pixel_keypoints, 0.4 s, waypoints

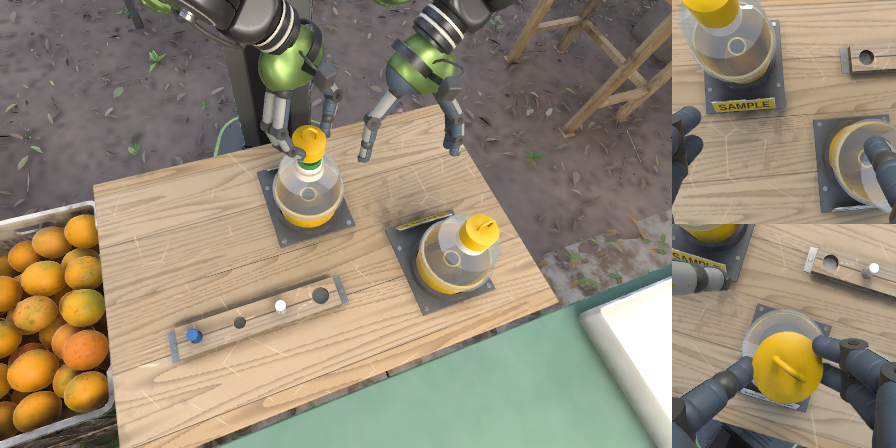R -38 -126 533, 14 68 72, -74 56 -38, 40, tips 0 -27 144, 12 29 147, -12 30 147. L 110 -113 543, 0 76 65, -98 13 -15, 120, tips 0 69 146, 12 -68 147, -12 -68 147. Camera 635, 7 -43 -90

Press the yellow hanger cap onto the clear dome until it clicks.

R452247510484361499460383510t500538481i500465485m500462484 L584260500525392499617378500t500501500i500500500m500500500
